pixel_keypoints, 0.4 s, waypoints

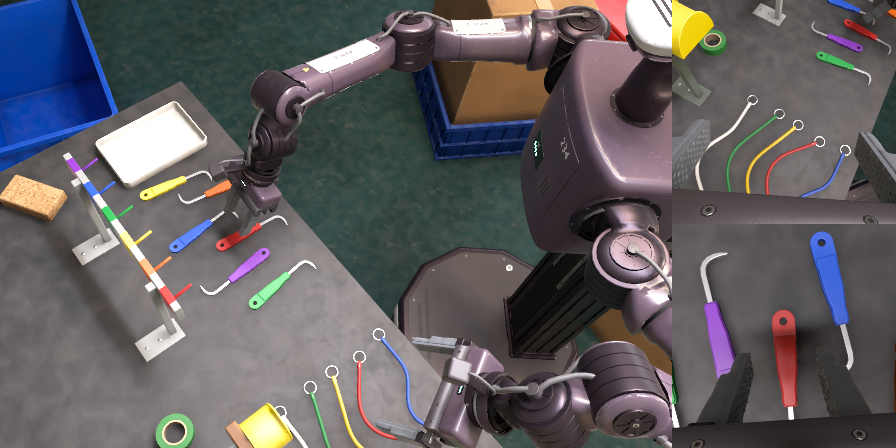R -188 -11 1157, -39 64 66, -57 -73 37, 48. L 92 212 796, -65 6 76, 44 -78 43, 110. Camera 1088, 7 -49 -87

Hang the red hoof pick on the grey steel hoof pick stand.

R422428504 L643760500587674500548806500
